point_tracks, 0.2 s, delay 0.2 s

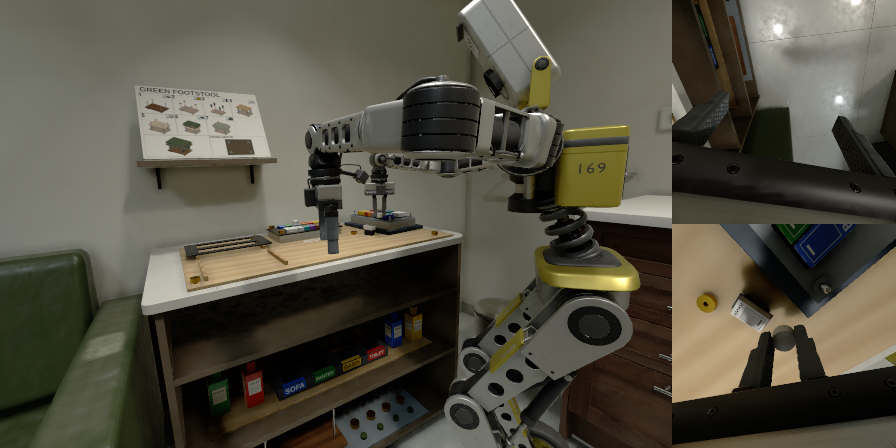R 172 -43 1182, 4 98 18, 100 -5 4, 23. L -16 36 639, 4 98 18, 18 17 -97, 110. Base. Camera 1075, -4 -98 -18
0: (378.2, 181.6, 1.161)
1: (373.2, 212.5, 1.181)
2: (384.0, 212.0, 1.183)
10: (324.6, 183.3, 0.618)
11: (332.6, 247.3, 0.576)
12: (323.3, 233.7, 0.702)
base: (0.000, 0.000, 0.000)

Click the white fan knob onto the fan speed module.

0: (377.1, 173.6, 1.252)
1: (375.2, 202.1, 1.276)
2: (379.9, 202.1, 1.271)
10: (324.6, 183.3, 0.618)
11: (332.5, 247.3, 0.576)
12: (323.2, 233.7, 0.702)
